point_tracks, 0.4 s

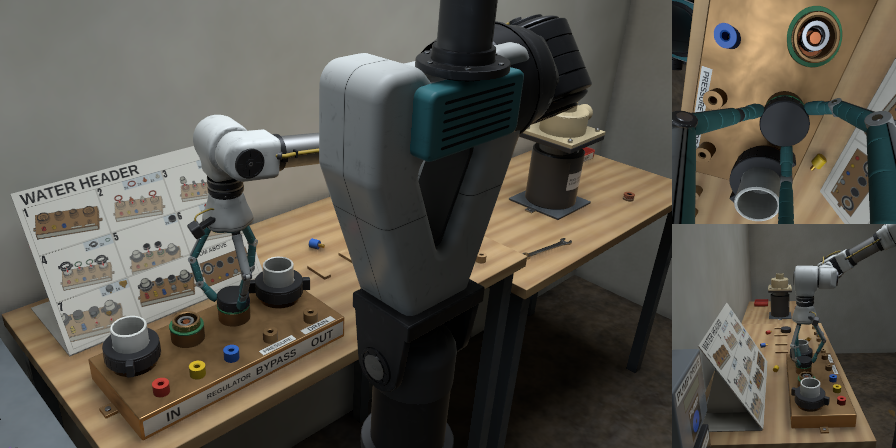R -184 127 1236, -1 88 47, -50 -41 76, 52, tips 0 -32 199, 30 15 199, -26 19 199. Base. Camera 787, 1 -88 -47
0: (228.3, 235.2, 1.180)
1: (240.4, 303.8, 1.208)
2: (224.9, 284.2, 1.263)
3: (0.000, -0.032, 0.199)
4: (0.030, 0.015, 0.199)
5: (-0.026, 0.019, 0.199)
base: (0.000, 0.000, 0.000)

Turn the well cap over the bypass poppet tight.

0: (228.0, 235.1, 1.180)
1: (232.7, 302.8, 1.211)
2: (231.4, 285.4, 1.260)
3: (0.000, -0.019, 0.196)
4: (0.009, 0.010, 0.194)
5: (-0.014, 0.004, 0.195)
